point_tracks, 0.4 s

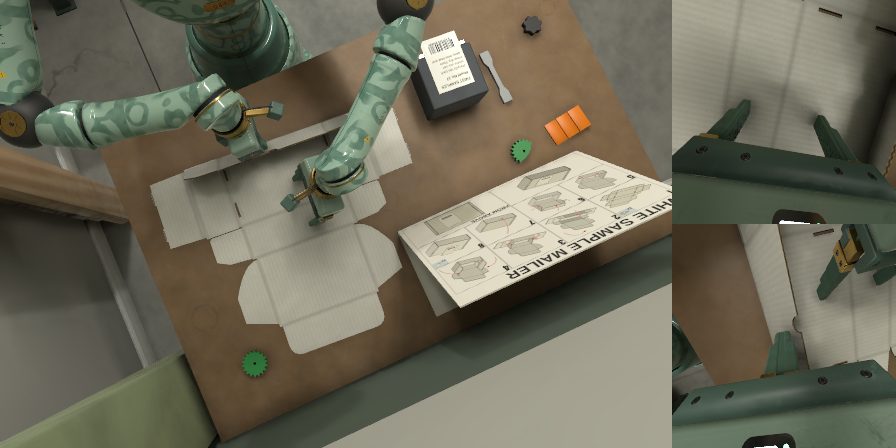R -152 -160 1011, 24 18 95, 32 92 -25, 0. L -61 -51 1043, -34 21 92, -34 -94 8, 89. Base. Camera 1051, 1 -9 -100
0: (233.3, 121.6, 0.897)
1: (258.1, 139.2, 1.014)
2: (260.8, 147.9, 1.009)
10: (323.8, 182.2, 0.933)
11: (296.6, 174.0, 1.048)
12: (314.5, 223.2, 1.038)
base: (0.000, 0.000, 0.000)

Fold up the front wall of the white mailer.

0: (221.4, 108.6, 0.893)
1: (248.5, 130.9, 1.009)
2: (251.0, 139.5, 1.003)
10: (323.7, 183.3, 0.947)
11: (297.0, 174.2, 1.062)
12: (314.6, 223.1, 1.054)
